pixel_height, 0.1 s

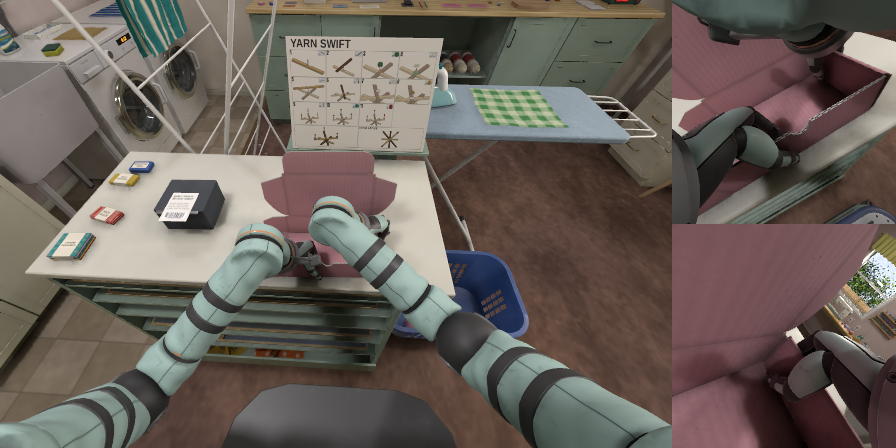R 89 535 383, 10 99 13, 89 -14 43, 5, tips 16 29 102, 18 50 106, 4 43 105. L -41 539 296, 39 90 -21, -4 -21 -98, 0, tips 12 -29 105, 16 -39 103, 4 -40 100. Base. Camera 552, 0 78 63, 100 0 0

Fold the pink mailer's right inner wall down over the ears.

R372238015499501501503t499497501i500501499m500501499 L319273002498500499500t503477491i500505498m500500503 B500500500
